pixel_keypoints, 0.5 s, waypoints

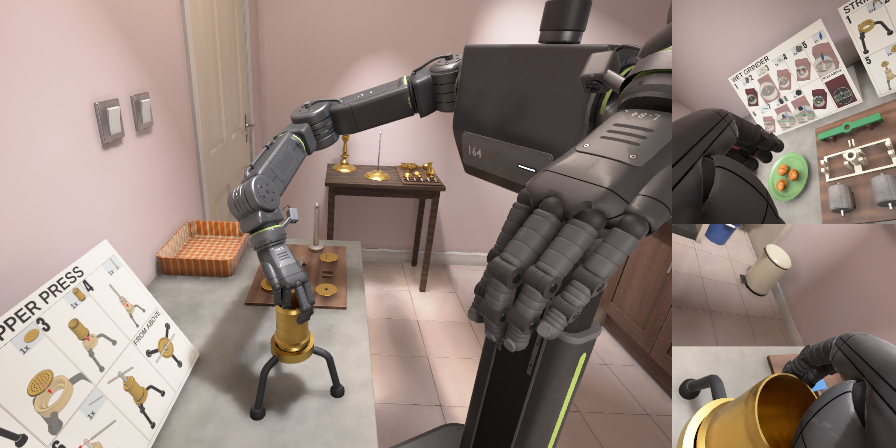R -77 148 698, -4 91 41, 65 33 -68, 53, tips 12 7 104, 20 72 105, 5 73 105, -8 34 54, -18 33 49. L 134 45 251, -4 92 40, 91 -14 40, 81, tips 13 10 103, 18 -89 104, 3 -90 105, -11 -90 102, -24 -88 86. Base. Camera 599, 4 -92 -40

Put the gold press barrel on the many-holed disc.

R455534499464611498449637499t503514499i499491500m500492499r500500497l500500497 L765309502757579501648629501 B500500500
